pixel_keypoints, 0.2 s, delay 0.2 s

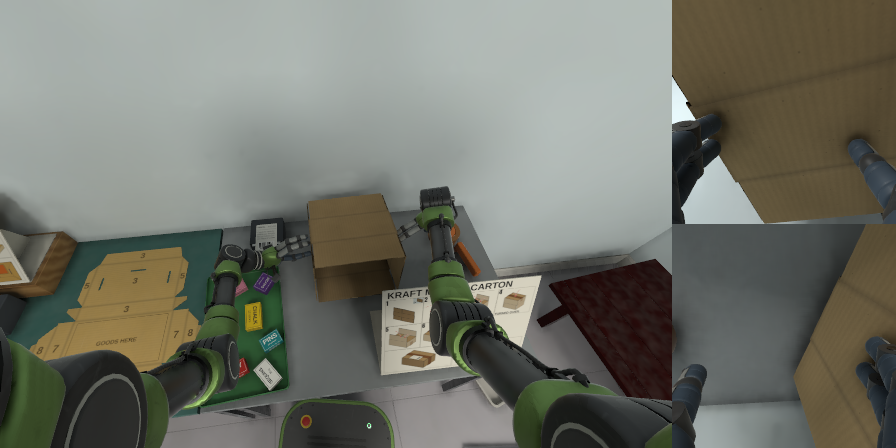R 258 34 994, -31 50 81, -86 22 -46, 126, tips 0 -75 146, 12 74 146, -12 68 148. L -98 77 947, 95 -27 13, -1 42 91, 106, tips 0 63 145, 12 -59 147, -12 -60 147. Base. Camera 957, 0 -59 -81

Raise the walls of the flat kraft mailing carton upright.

R591462481584483486555502477t500500500i500500500m500524489 L430548437470549447463502470t500500500i500498500m500499500 B500500500
